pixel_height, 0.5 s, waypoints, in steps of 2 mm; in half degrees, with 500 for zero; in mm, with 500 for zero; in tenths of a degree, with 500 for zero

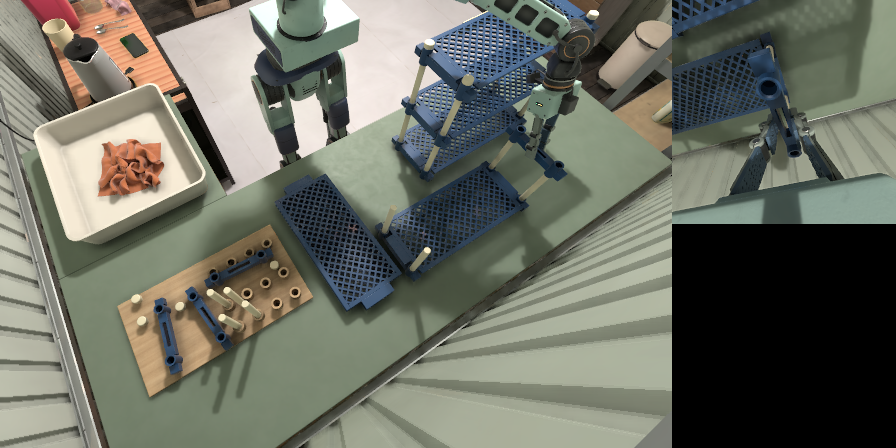R 560 742 565, 18 94 -30, 86 0 52, 22. Base. Camera 1738, 1 91 41, 100 -1 0

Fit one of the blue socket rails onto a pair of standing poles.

R531151490501499501479 B500500500
